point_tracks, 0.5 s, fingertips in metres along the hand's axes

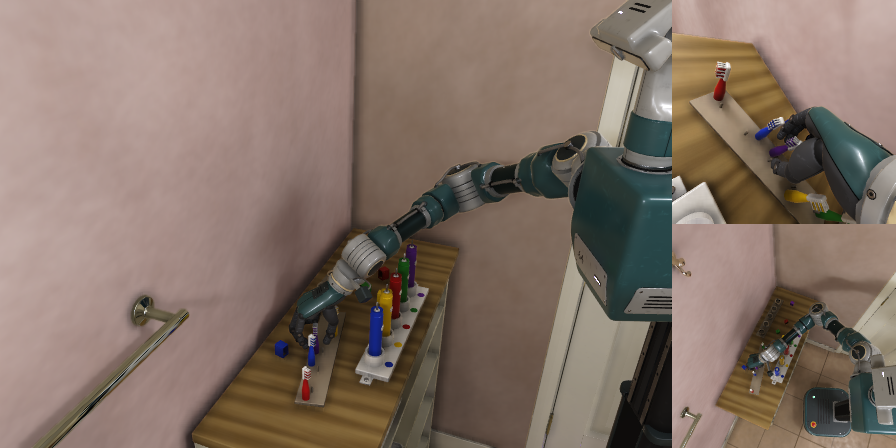R -44 253 1248, 0 89 46, -99 6 -13, 31, tips 15 24 124, 23 70 125, 6 70 125, -10 40 66, -21 39 60. Base. Camera 1703, 1 -89 -46
0: (314.0, 293.3, 1.193)
1: (326.3, 338.1, 1.251)
2: (303.0, 340.2, 1.244)
3 thumb: (0.015, 0.024, 0.124)
4 index: (0.023, 0.070, 0.125)
5 middle: (0.006, 0.070, 0.125)
6 ring: (-0.010, 0.040, 0.066)
7 little: (-0.021, 0.039, 0.060)
base: (0.000, 0.000, 0.000)

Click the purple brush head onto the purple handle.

0: (313.8, 294.2, 1.194)
1: (324.1, 339.0, 1.252)
2: (304.7, 340.7, 1.246)
3 thumb: (0.015, 0.028, 0.124)
4 index: (0.023, 0.065, 0.125)
5 middle: (0.006, 0.066, 0.125)
6 ring: (-0.010, 0.040, 0.067)
